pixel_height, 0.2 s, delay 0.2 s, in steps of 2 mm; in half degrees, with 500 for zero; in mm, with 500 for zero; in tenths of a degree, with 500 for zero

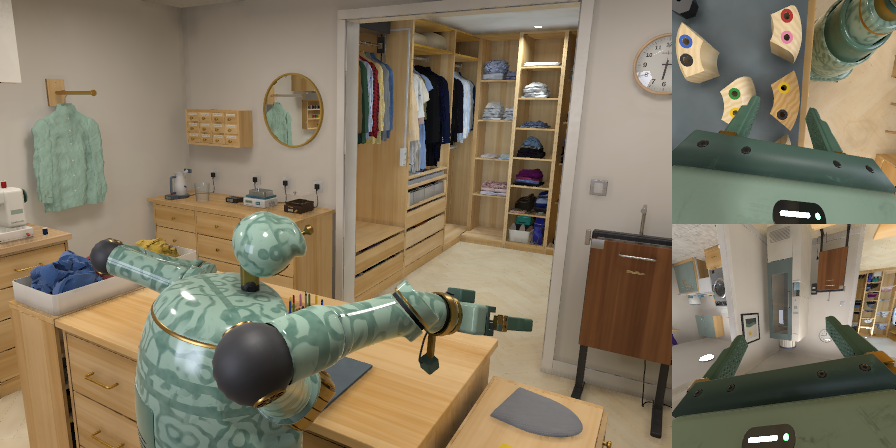R 282 375 853, 81 29 50, -57 21 79, 110. L -338 708 1446, 29 93 -24, -66 2 -75, 65. Base. Camera 1671, 0 23 97, 100 -1 0

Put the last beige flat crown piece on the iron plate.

R495319648 L218340481499506501501 B500500500
